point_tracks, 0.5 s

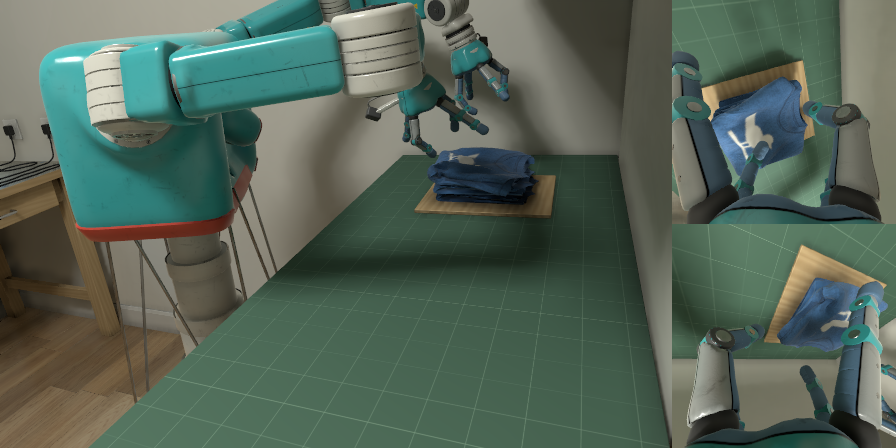R 195 -155 949, 52 72 46, 62 -69 39, 60, tips 0 -37 123, 90 0 114, 0 36 123, -96 0 109. L 322 -259 1100, 47 85 25, 88 -48 -1, 58, tips 0 36 123, 96 0 109, 0 -35 123, -93 0 112. Base. Camera 393, -11 -92 -37
0: (412.3, 81.9, 0.894)
1: (429.9, 151.5, 0.934)
2: (453.3, 124.3, 0.965)
3: (0.000, -0.037, 0.123)
4: (0.090, 0.000, 0.114)
5: (0.000, 0.036, 0.123)
6: (-0.096, 0.000, 0.109)
10: (464.3, 47.2, 1.069)
11: (503.6, 91.3, 1.099)
12: (471.1, 109.1, 1.100)
13: (0.000, 0.036, 0.123)
14: (0.096, 0.000, 0.109)
15: (0.000, -0.035, 0.123)
16: (-0.093, 0.000, 0.112)
base: (0.000, 0.000, 0.000)

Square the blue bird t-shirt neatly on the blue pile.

0: (434.5, 76.7, 0.898)
1: (449.8, 147.7, 0.930)
2: (465.2, 124.2, 0.977)
4: (0.094, 0.000, 0.110)
10: (472.3, 50.3, 1.076)
11: (506.1, 97.4, 1.114)
12: (475.9, 112.5, 1.096)
14: (0.096, 0.000, 0.108)
15: (0.000, -0.037, 0.123)
16: (-0.094, 0.000, 0.110)
base: (0.000, 0.000, -0.001)
